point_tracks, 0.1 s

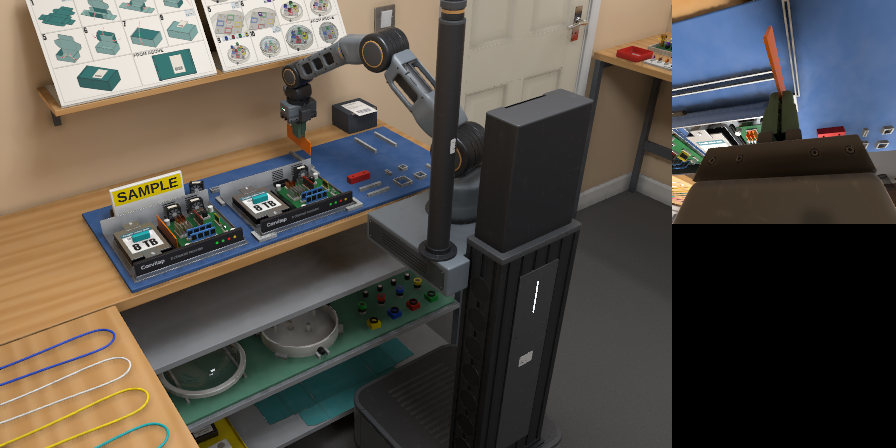R -113 -278 2041, -2 81 59, 84 -30 45, 2. Base. Camera 1810, -2 -85 -52
0: (297.4, 94.5, 1.971)
1: (294.6, 131.9, 2.037)
2: (300.8, 130.2, 2.046)
base: (0.000, 0.000, 0.000)

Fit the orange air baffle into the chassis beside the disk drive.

0: (294.5, 94.1, 1.951)
1: (292.8, 132.7, 2.012)
2: (298.7, 131.2, 2.021)
